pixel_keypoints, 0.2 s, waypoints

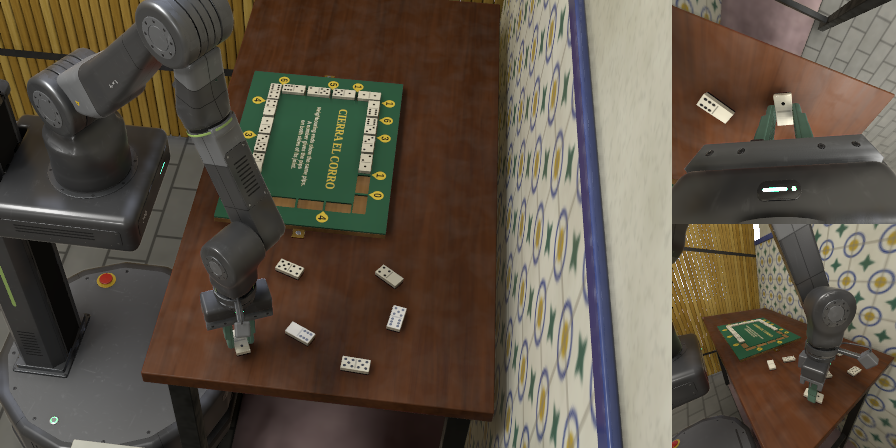R -165 195 1614, -2 66 75, -96 21 -21, 23. Base. Camera 1373, 1 -66 -75

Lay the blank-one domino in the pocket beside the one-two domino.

R416543498429602500411616496 B500500500
